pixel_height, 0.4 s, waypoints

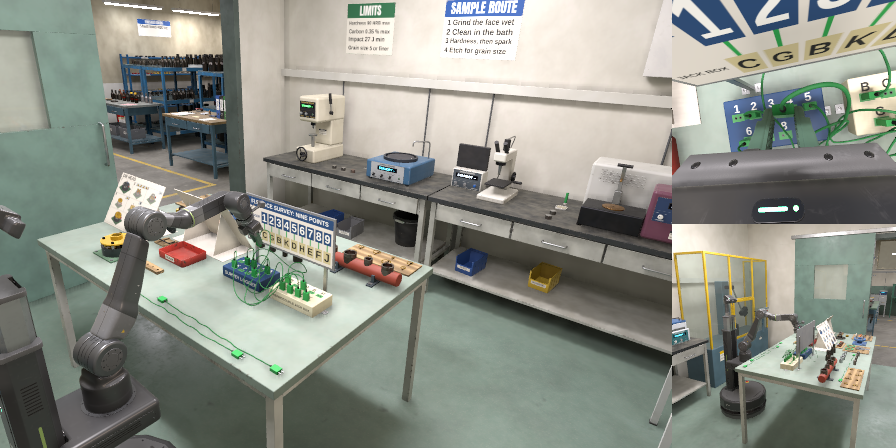R -305 753 1703, 26 89 38, 74 7 -67, 24. Base. Camera 948, 1 36 93, 100 -4 0

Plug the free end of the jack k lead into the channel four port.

R258257111507492484476
